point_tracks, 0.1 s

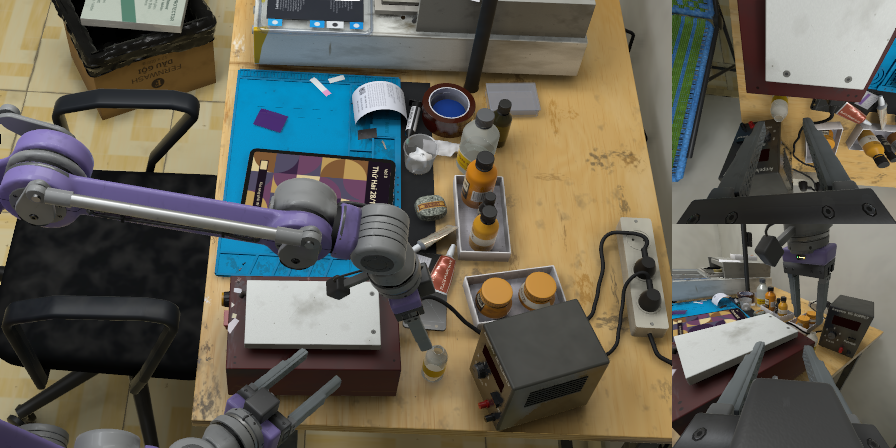R -28 201 1449, 63 -44 63, 75 57 -35, 50. L 119 145 1515, 27 53 80, -19 -79 58, 48. Camera 1455, 4 -57 -82
0: (254.8, 419.8, 1.372)
1: (295.9, 354.9, 1.461)
2: (333.8, 386.4, 1.436)
10: (400.1, 284.1, 1.418)
11: (412.9, 304.9, 1.535)
12: (424.2, 345.2, 1.495)

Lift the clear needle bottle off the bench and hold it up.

0: (254.5, 419.7, 1.372)
1: (295.6, 354.7, 1.461)
2: (333.6, 386.3, 1.436)
10: (404.5, 298.3, 1.433)
11: (419.8, 315.5, 1.549)
12: (428.9, 356.7, 1.511)
